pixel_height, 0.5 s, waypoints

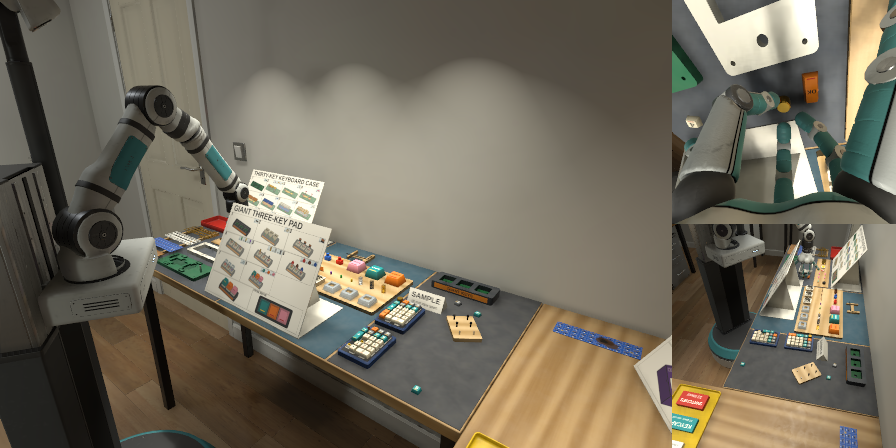R -347 613 1325, 1 100 -6, 94 -3 -33, 27, tips 0 -22 147, 113 -37 129, 13 18 147, -13 17 147, -109 -35 133. Base. Camera 644, -1 34 94, 100 2 0

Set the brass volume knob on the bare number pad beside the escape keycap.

R242263019500500500501t500500501i500500500m500500500r500500500l496499496 B500500500
